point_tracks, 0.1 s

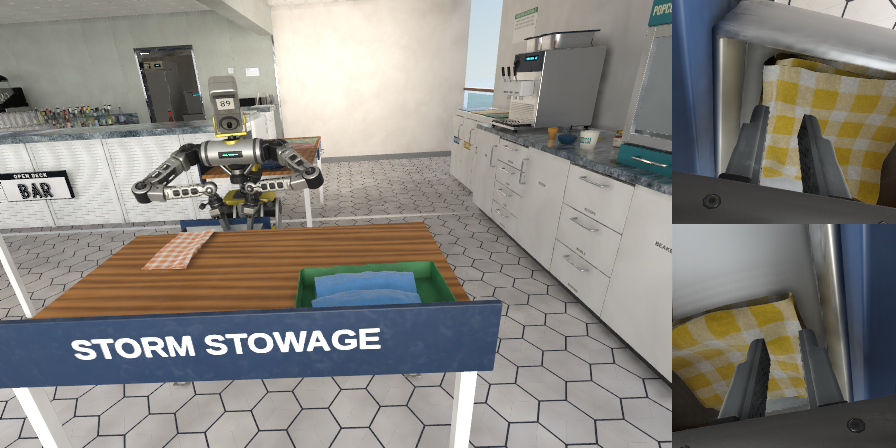R -532 22 1729, 26 90 36, 4 -38 92, 24. L -416 18 1723, -15 91 38, -4 37 -93, 24. Base. Camera 1377, -6 -93 -38
0: (216.4, 205.0, 1.686)
1: (224.4, 229.3, 1.709)
2: (227.3, 225.8, 1.749)
10: (250.8, 203.6, 1.678)
11: (248.1, 228.5, 1.702)
12: (250.4, 225.0, 1.743)
base: (0.000, 0.000, 0.000)

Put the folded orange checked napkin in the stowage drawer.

0: (215.0, 199.1, 1.674)
1: (223.0, 223.8, 1.695)
2: (226.1, 220.2, 1.738)
10: (249.6, 197.7, 1.665)
11: (246.8, 222.9, 1.689)
12: (249.3, 219.4, 1.731)
